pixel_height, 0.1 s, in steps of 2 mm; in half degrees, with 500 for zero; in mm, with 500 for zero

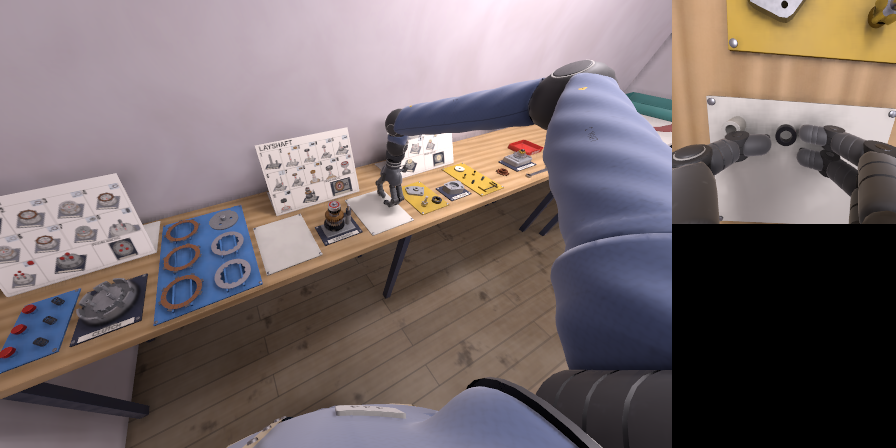R 230 657 810, 0 100 -1, 44 -1 -90, 30, tips 0 -26 157, 15 26 160, -15 26 160. Camera 1479, 0 71 71, 100 0 0

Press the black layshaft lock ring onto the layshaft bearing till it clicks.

R385201406498500499488t500508497i500492496m500492497
